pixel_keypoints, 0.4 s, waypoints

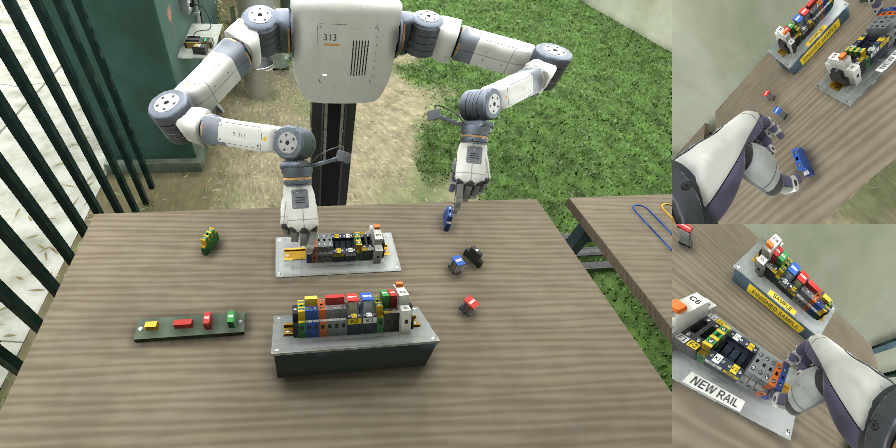R -64 41 840, -4 70 72, 13 71 -69, 22, tips 15 20 124, 15 70 125, 6 45 63, -10 43 56, -22 41 51. L 291 -64 911, -5 69 72, 12 -71 69, 41, tips 15 -9 124, 15 -85 125, 6 -43 74, -10 -40 66, -21 -39 60. Base. Camera 693, 5 -69 -72

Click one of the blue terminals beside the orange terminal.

R470479519471527512472541524t501514498i503487497m500500500r500500500l500500500 L631402499615448502617475497t500500500i500499500m500500500l500500500 B500500500
